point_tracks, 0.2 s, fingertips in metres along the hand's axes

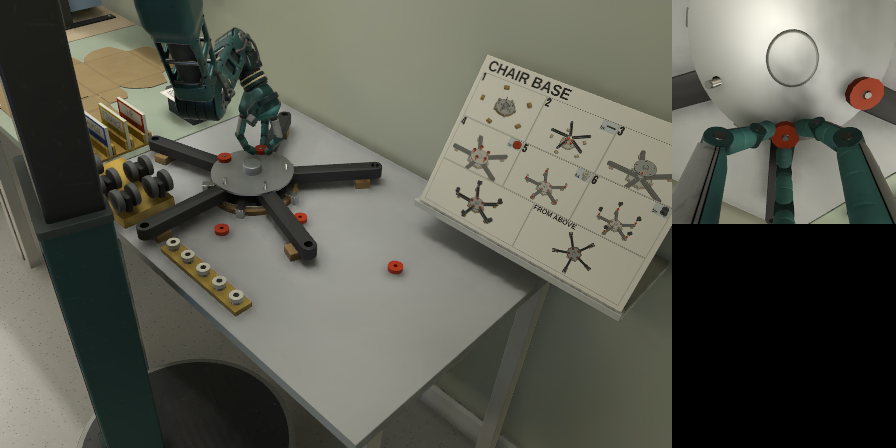R -178 -185 1512, -3 79 61, -81 -38 44, 25, tips 0 -20 151, 19 11 152, -18 10 152. Base. Camera 1640, 4 -79 -61
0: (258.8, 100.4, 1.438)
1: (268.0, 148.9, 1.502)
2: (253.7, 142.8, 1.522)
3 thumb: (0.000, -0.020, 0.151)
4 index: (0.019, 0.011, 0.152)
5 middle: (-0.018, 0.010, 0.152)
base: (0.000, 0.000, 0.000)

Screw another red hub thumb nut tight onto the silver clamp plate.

0: (258.2, 100.2, 1.438)
1: (267.9, 149.0, 1.501)
2: (252.4, 142.4, 1.523)
3 thumb: (0.000, -0.022, 0.151)
4 index: (0.021, 0.013, 0.151)
5 middle: (-0.020, 0.012, 0.151)
